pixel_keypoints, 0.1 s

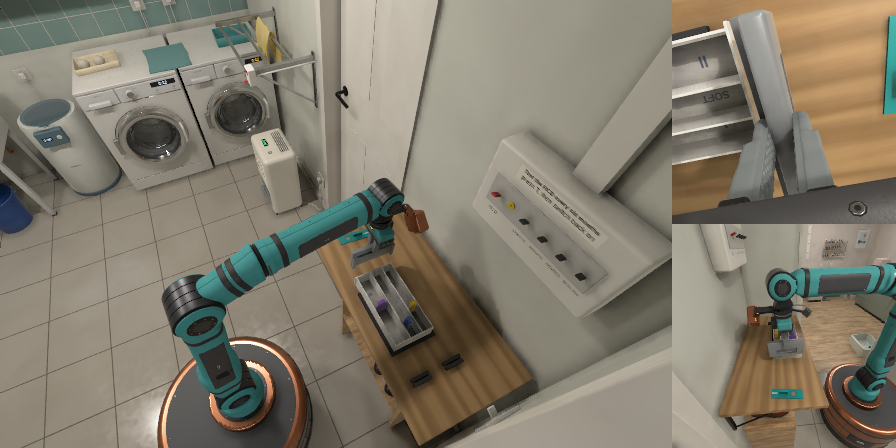R 121 70 1116, -5 64 77, -43 -71 56, 15. Camera 1066, -1 -61 -79

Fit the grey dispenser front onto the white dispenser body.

R545502493540541497538534490
